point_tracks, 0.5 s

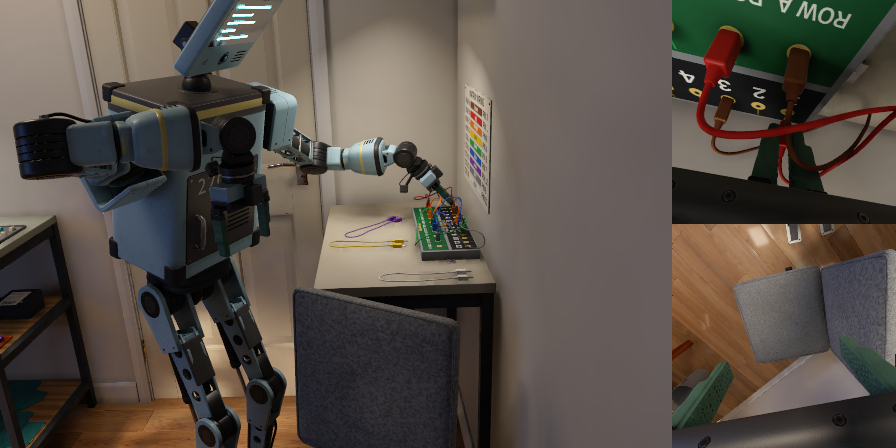R -177 31 1167, 6 95 32, 53 -30 79, 110. L 374 -84 1983, 71 68 19, 5 -32 95, 11. Base. Camera 637, -6 -95 -32
0: (237.3, 179.4, 1.129)
1: (221.6, 250.1, 1.116)
2: (265.1, 228.6, 1.219)
10: (423.1, 172.5, 1.960)
11: (447.1, 196.3, 1.998)
12: (448.3, 198.9, 1.969)
base: (0.000, 0.000, 0.000)

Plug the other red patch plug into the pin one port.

0: (237.3, 179.5, 1.129)
1: (221.6, 250.2, 1.116)
2: (265.1, 228.7, 1.219)
10: (423.1, 174.6, 1.963)
11: (447.3, 198.7, 1.995)
12: (448.0, 200.4, 1.976)
